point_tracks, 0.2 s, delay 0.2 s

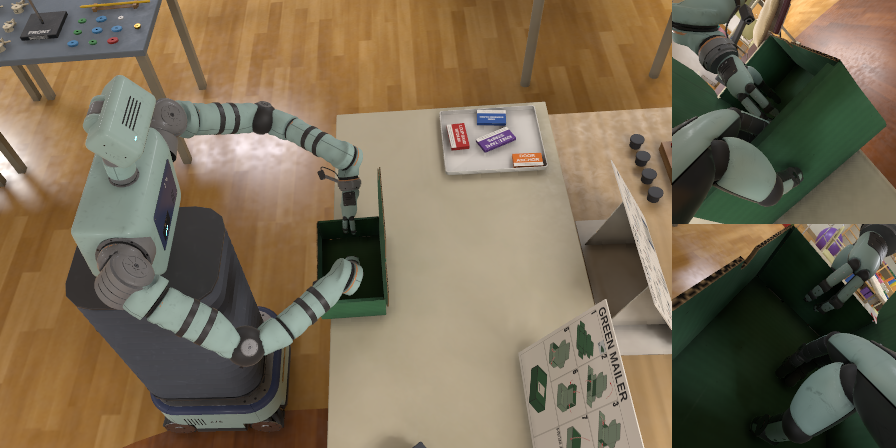R 44 151 1755, 11 59 80, 16 -81 57, 42, tips 13 13 105, 18 67 105, 3 68 105. L 40 9 1826, 11 68 73, -4 -73 69, 3, tips 14 -35 102, 24 -51 104, 3 -52 104. Base. Camera 1519, -11 -59 -80
0: (347.2, 254.4, 1.659)
1: (349.5, 288.4, 1.738)
2: (352.9, 268.9, 1.773)
3: (0.013, 0.013, 0.105)
4: (0.018, 0.067, 0.105)
5: (0.003, 0.068, 0.105)
10: (344.9, 196.3, 1.739)
11: (348.9, 223.3, 1.834)
12: (349.4, 229.4, 1.818)
13: (0.014, -0.035, 0.102)
14: (0.024, -0.051, 0.104)
15: (0.003, -0.052, 0.104)
base: (0.000, 0.000, 0.000)

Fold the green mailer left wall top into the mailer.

0: (347.3, 256.6, 1.661)
1: (348.5, 296.7, 1.729)
2: (354.1, 265.0, 1.786)
3: (0.010, -0.020, 0.098)
4: (0.017, 0.094, 0.102)
5: (0.003, 0.093, 0.104)
10: (344.5, 198.2, 1.737)
11: (348.6, 223.7, 1.835)
12: (349.0, 229.2, 1.822)
13: (0.015, -0.039, 0.101)
14: (0.017, -0.045, 0.102)
15: (0.004, -0.047, 0.102)
